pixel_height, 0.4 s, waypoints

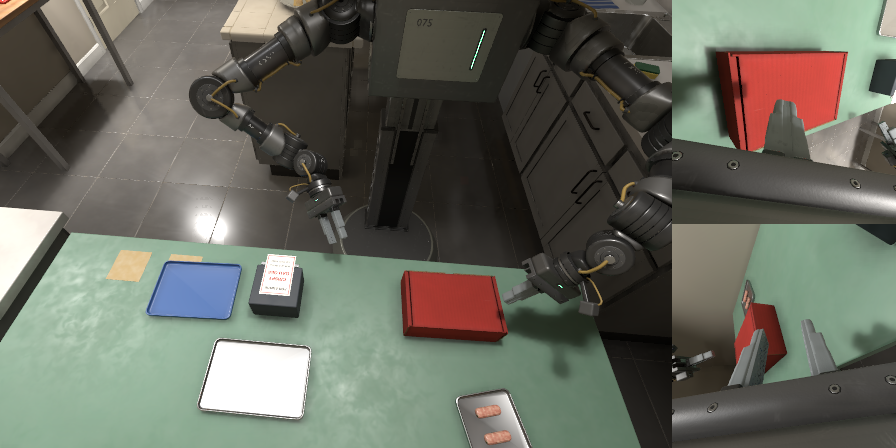R 14 746 493, 35 43 -84, -60 78 15, 36. L 400 711 311, -57 82 -8, -80 -53 27, 0. Base. Camera 866, 1 81 58, 100 -2 0

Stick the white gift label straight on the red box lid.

R292230120501521448500 L509296155 B500500500
